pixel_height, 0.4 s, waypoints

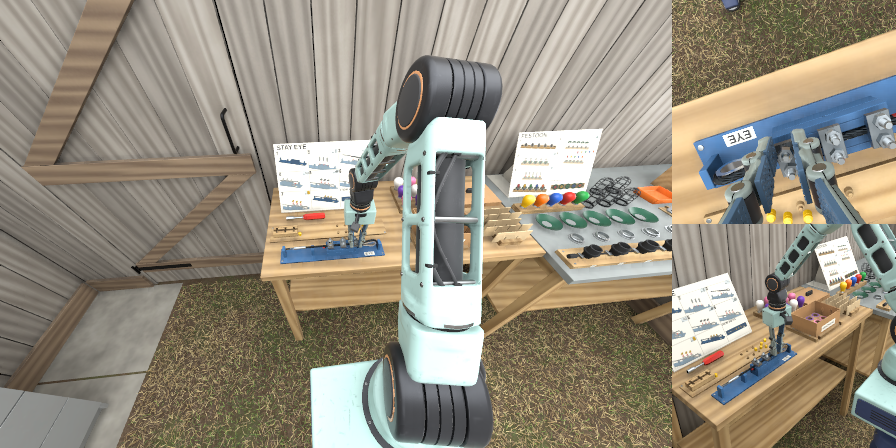R 74 644 520, 0 100 1, -100 0 -4, 18. Base. Camera 725, 0 73 69, 100 0 0

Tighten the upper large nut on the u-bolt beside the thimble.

R357240081500401499500
